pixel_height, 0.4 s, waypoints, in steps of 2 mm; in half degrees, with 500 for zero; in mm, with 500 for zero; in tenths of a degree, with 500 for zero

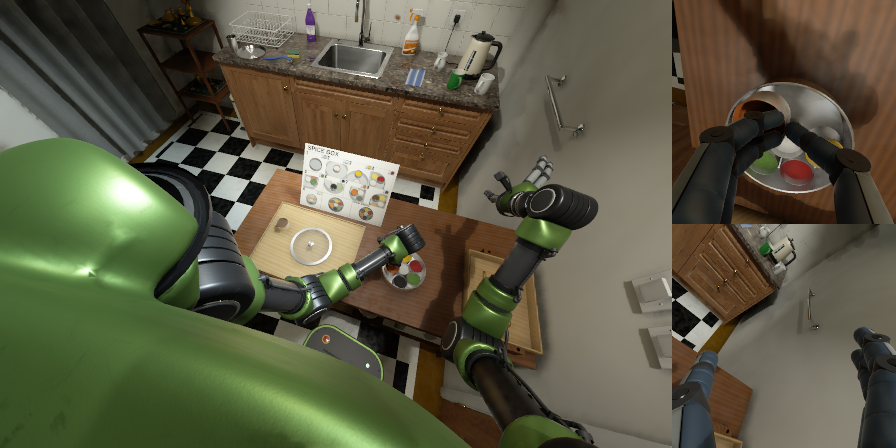R 504 478 434, 49 29 82, 51 -86 -1, 126, tips 0 -75 146, 12 74 147, -12 74 147. L 227 836 337, -4 98 -18, 22 18 96, 0, tips 0 9 145, 12 -8 146, -12 -8 146. Base. Camera 1729, 0 86 52, 100 0 0

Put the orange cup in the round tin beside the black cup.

R513179625t500500500i500500500m500500500 L391261436502500499499t500488495i500509496m500511495 B500500500
